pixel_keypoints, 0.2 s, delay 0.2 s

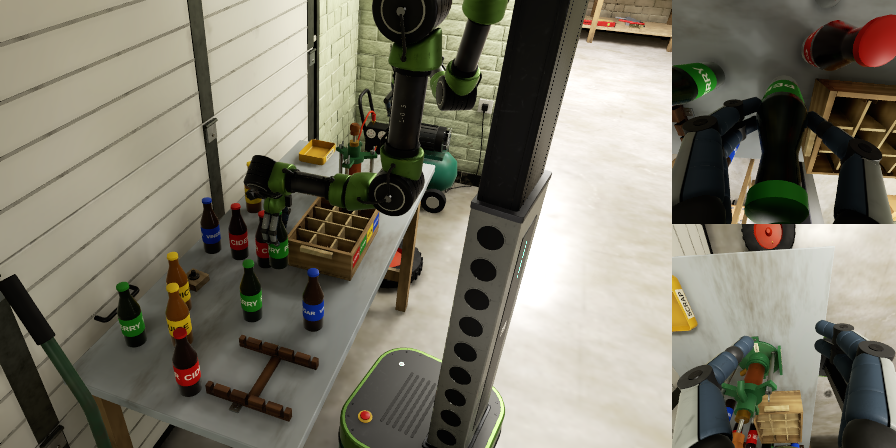R 241 -405 2021, -2 83 56, 95 19 -25, 68, tips 0 -43 145, 12 42 147, -12 42 147. L -160 28 1508, -2 83 56, 36 -52 78, 46, tips 0 31 145, 12 -32 146, -12 -32 147. Base. Camera 1040, 2 -83 -56

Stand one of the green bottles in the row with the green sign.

R567288500551333501577338499t500500500i500500500m500500500 L480420491484471488476485495t500475491i500523494m500523494 B500500500
